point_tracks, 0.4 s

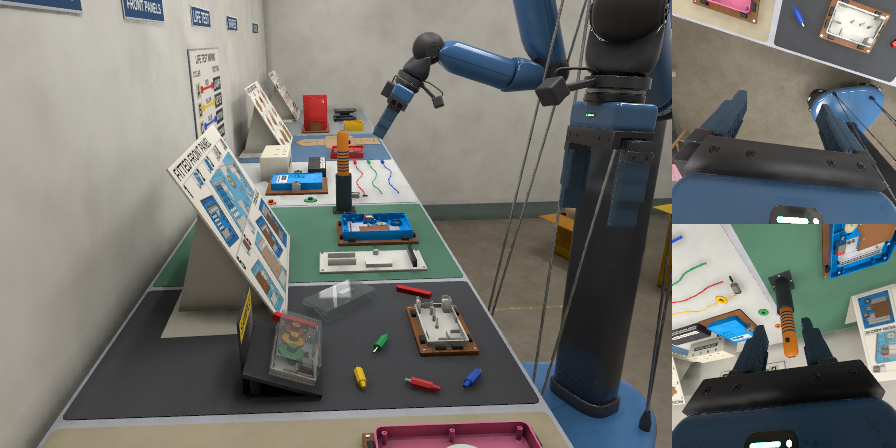R 111 -234 1336, -48 81 34, -12 32 -94, 46. L 314 -21 646, -5 97 23, -12 -24 96, 94. Base. Camera 1227, -2 -95 -32
0: (404.5, 86.7, 1.295)
1: (379.8, 127.5, 1.367)
2: (378.7, 131.7, 1.305)
10: (611.6, 104.3, 0.617)
11: (568.7, 196.6, 0.701)
12: (624.3, 216.3, 0.591)
base: (0.000, 0.000, 0.000)

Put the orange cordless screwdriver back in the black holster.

done
